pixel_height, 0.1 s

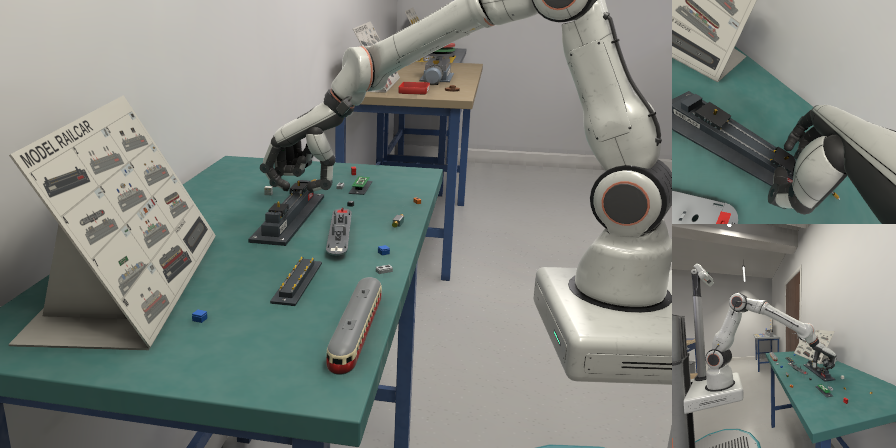R -76 452 1460, 0 100 1, -97 0 24, 20, tips 24 37 155, 24 95 156, 9 62 104, -14 57 90, -31 57 81. Base. Camera 485, 0 34 94, 100 0 0

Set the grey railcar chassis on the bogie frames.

R299184049500499500499t500500500i500500500m500500502r500500503l500500501 B500500500
